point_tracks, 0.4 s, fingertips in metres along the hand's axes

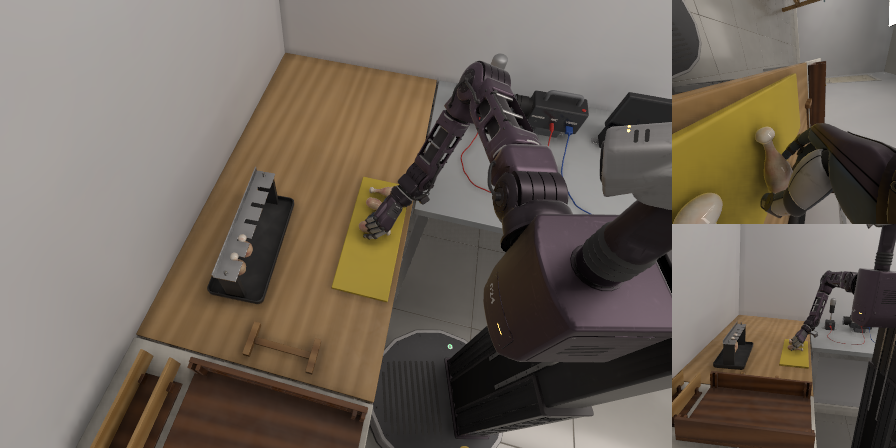R 92 8 1105, -66 26 71, -23 83 -51, 30, tips 13 10 104, 13 69 105, 5 36 62, -8 34 55, -18 33 50. Base. Camera 1856, 1 -52 -85
0: (401.1, 214.2, 1.019)
1: (369.4, 218.4, 1.117)
2: (366.1, 233.4, 1.092)
3 thumb: (0.013, 0.010, 0.104)
4 index: (0.013, 0.069, 0.105)
5 middle: (0.005, 0.036, 0.062)
6 ring: (-0.008, 0.034, 0.055)
7 little: (-0.018, 0.033, 0.050)
base: (0.000, 0.000, 0.000)

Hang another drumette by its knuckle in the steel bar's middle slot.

0: (401.0, 214.2, 1.020)
1: (369.1, 219.9, 1.115)
2: (366.5, 231.8, 1.095)
3 thumb: (0.013, 0.017, 0.105)
4 index: (0.013, 0.060, 0.105)
5 middle: (0.005, 0.036, 0.061)
6 ring: (-0.008, 0.035, 0.055)
